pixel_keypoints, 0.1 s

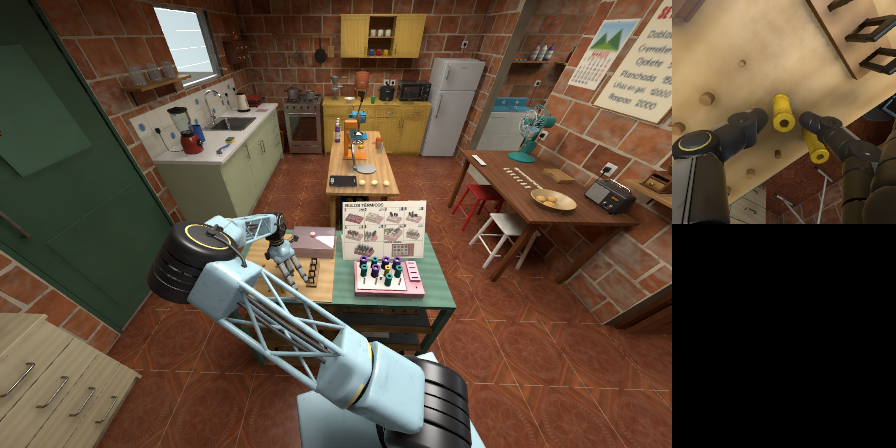R -233 215 1033, 6 80 60, 68 41 -61, 32, tips 0 -29 176, 30 122 159, 0 27 178, -30 124 157. Base. Head -15 41. Camera 1766, 0 -76 -65

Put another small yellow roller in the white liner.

R443540500447565496451572504t500503500i500502498m500498500r500499501 B500500500
